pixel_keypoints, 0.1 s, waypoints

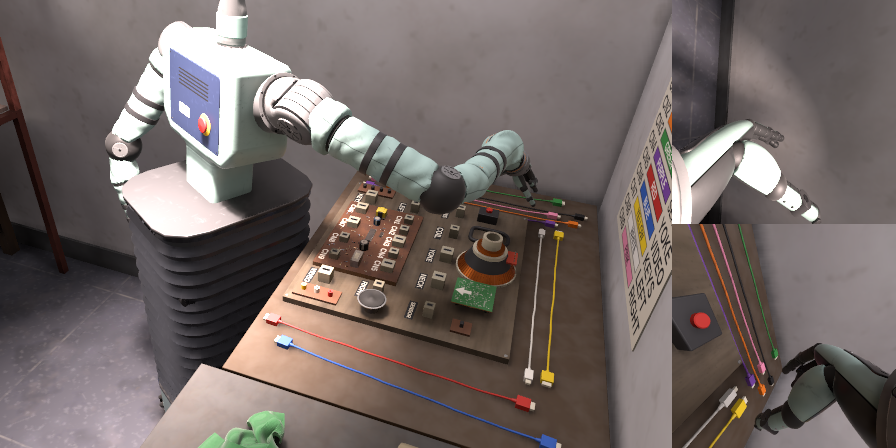R 490 -72 1390, 52 80 29, 36 -51 78, 40, tips 13 3 105, 13 75 105, 5 36 63. L -422 -38 1734, 74 -60 31, 20 -24 -95, 81, tips 13 10 103, 18 -89 104, 3 -90 105. Base. Camera 1613, 4 -82 -56

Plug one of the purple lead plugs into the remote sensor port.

R690413526710476532711465519t500515500i500484500m500500500 L332515500t500500500i500500500m500500500 B500500500
